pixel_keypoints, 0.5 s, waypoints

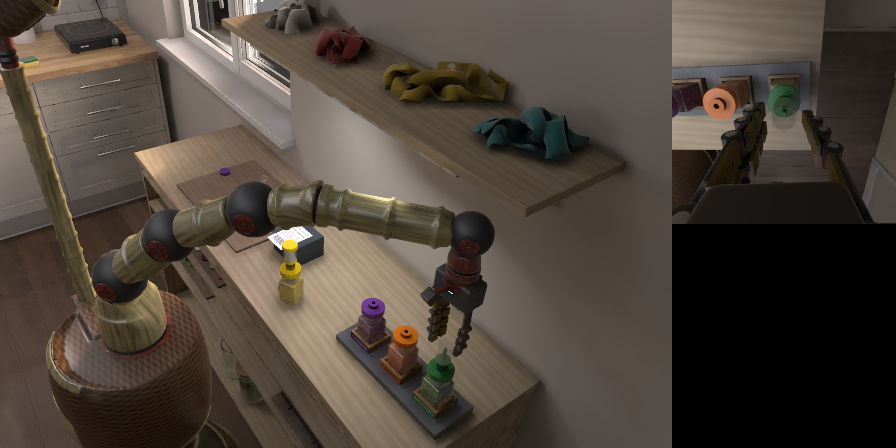R 233 239 1155, -2 80 60, 60 49 -63, 46. Base. Camera 1112, 2 -80 -60

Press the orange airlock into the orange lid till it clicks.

R566533607551580601572606601 B500500500
